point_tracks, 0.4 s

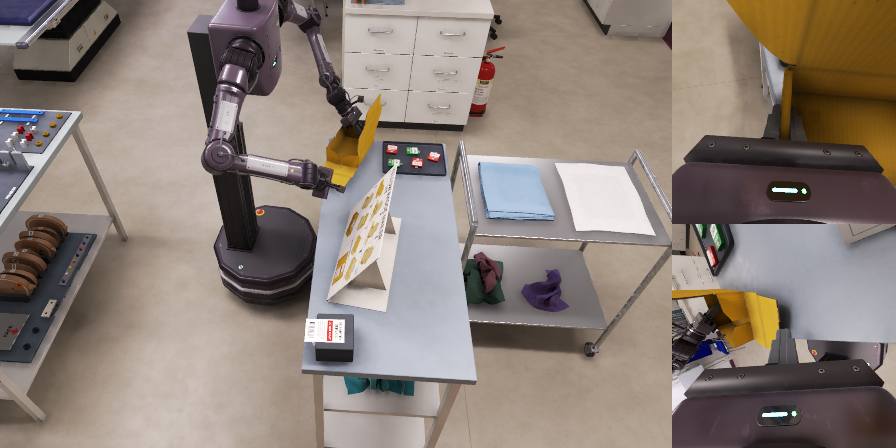R -23 -148 1907, 26 1 97, -24 97 5, 0. L 121 -384 2186, 58 74 35, -36 61 -70, 9. Base. Camera 2181, 1 -68 -73
0: (319.9, 181.2, 1.791)
1: (329.6, 181.5, 1.906)
2: (328.4, 186.6, 1.907)
10: (347.1, 112.1, 2.144)
11: (361.8, 136.2, 2.176)
12: (363.9, 132.9, 2.196)
base: (0.000, 0.000, 0.000)

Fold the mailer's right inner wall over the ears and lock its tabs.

0: (322.7, 187.5, 1.837)
1: (331.8, 187.1, 1.952)
2: (330.5, 192.1, 1.953)
10: (347.1, 112.0, 2.144)
11: (362.0, 135.7, 2.178)
12: (363.5, 133.5, 2.192)
